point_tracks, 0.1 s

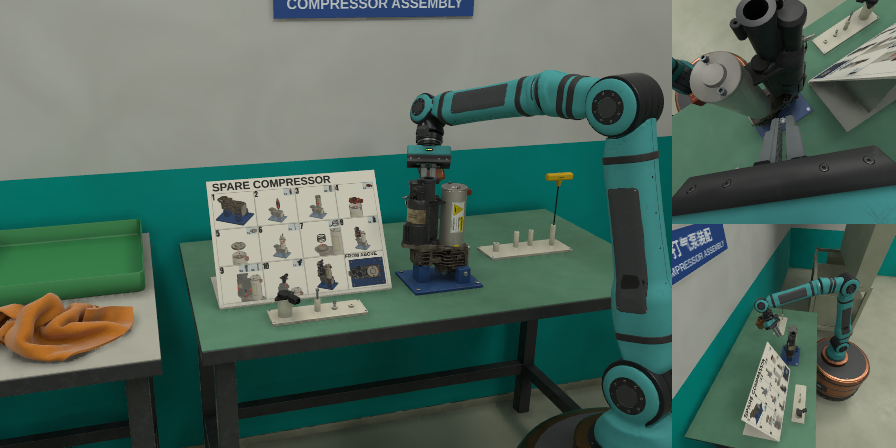R 233 -81 1775, -7 96 -28, -99 -4 10, 7. Camera 1444, 0 -95 -32
0: (428.0, 147.5, 1.808)
1: (432.0, 191.5, 1.773)
2: (421.2, 191.1, 1.776)

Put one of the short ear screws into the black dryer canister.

0: (422.7, 168.5, 1.799)
1: (427.6, 213.0, 1.765)
2: (419.6, 212.9, 1.766)
